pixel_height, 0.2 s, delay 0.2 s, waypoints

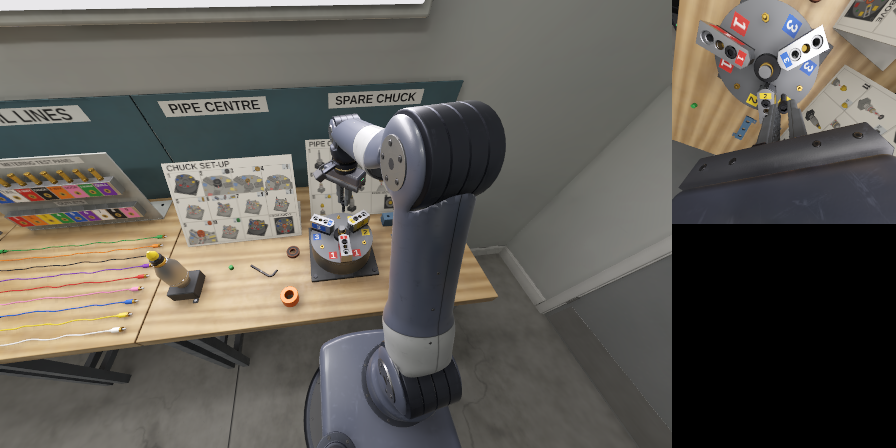R 25 488 505, 1 100 0, -83 1 56, 14. Base. Head -5 50. Camera 699, 0 77 64, 100 0 0

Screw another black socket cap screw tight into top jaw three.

R326207201499418501488 B500500500 E497498
